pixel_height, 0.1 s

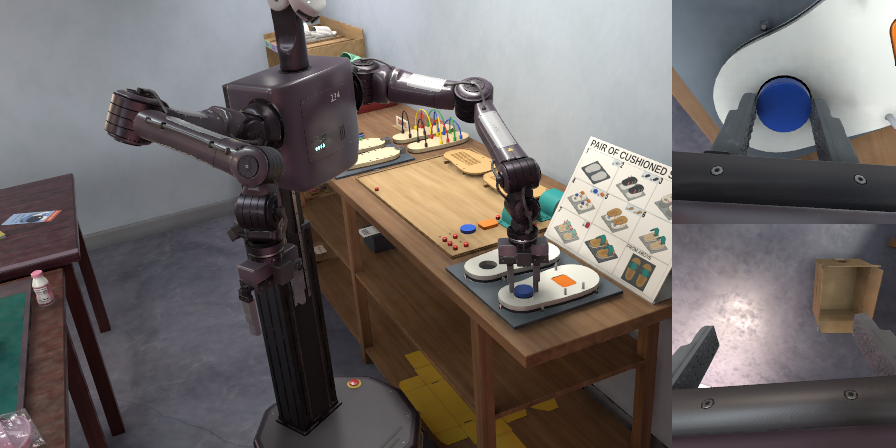R -195 688 1124, 0 100 0, 64 0 77, 110. L 335 899 1466, 0 100 -1, 99 0 -17, 44. Base. Camera 953, -5 42 91, 99 13 0

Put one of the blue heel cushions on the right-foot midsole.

R277311265 L523288047500500500498 B500500500
